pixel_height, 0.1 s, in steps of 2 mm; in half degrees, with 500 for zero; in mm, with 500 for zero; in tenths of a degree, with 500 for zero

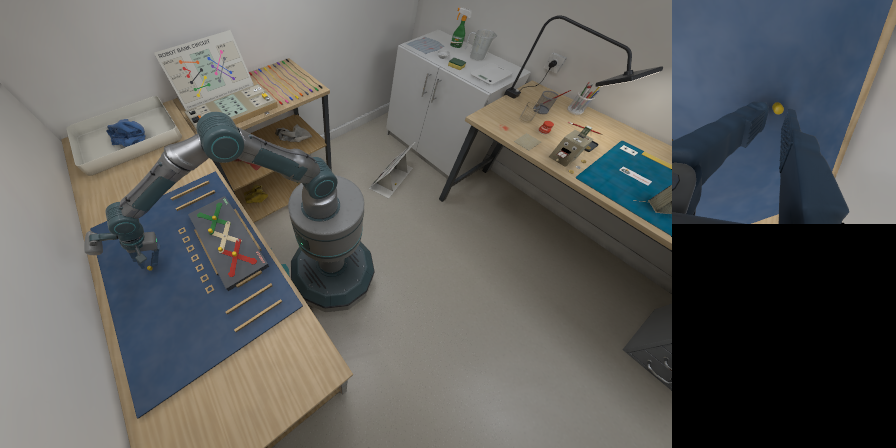R -705 887 443, -28 95 -10, -89 -30 -33, 21. Base. Camera 1778, -2 83 56, 100 2 0

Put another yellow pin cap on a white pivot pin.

R144263443 B500500500
